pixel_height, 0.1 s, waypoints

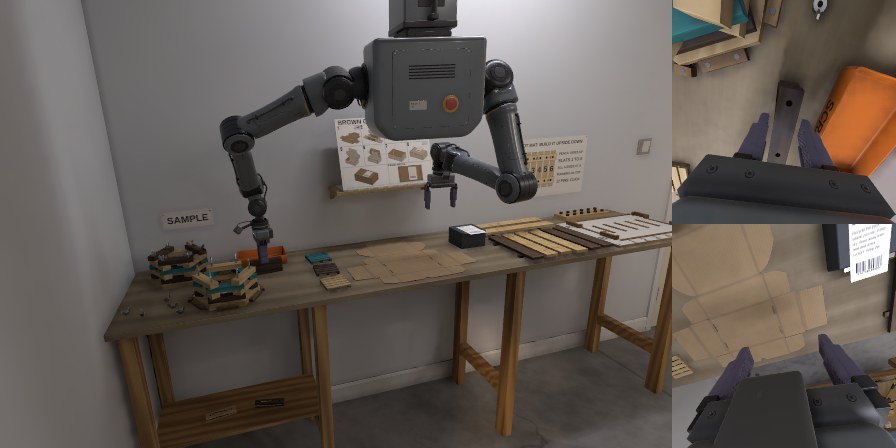R 395 390 1561, 0 100 0, 99 0 15, 94. L -312 556 1495, 0 100 0, -36 0 93, 42. Base. Camera 620, -1 28 96, 100 5 0

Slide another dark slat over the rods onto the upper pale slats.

R439204230 L262260052500499500478 B500500500
